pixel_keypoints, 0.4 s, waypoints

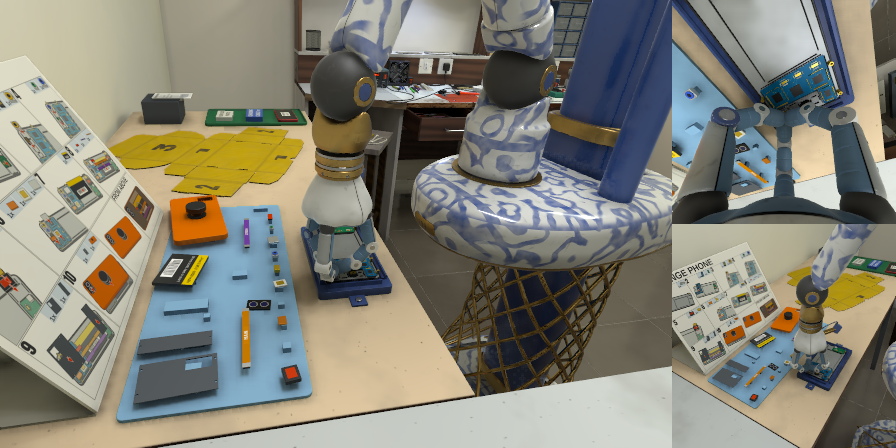R -3 67 584, -5 88 47, 67 38 -64, 0, tips 0 -7 133, 7 4 133, -6 4 133. Base. Camera 360, 5 -88 -47

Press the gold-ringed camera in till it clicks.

R501463509t500508495i489494492m511493492 B500500500
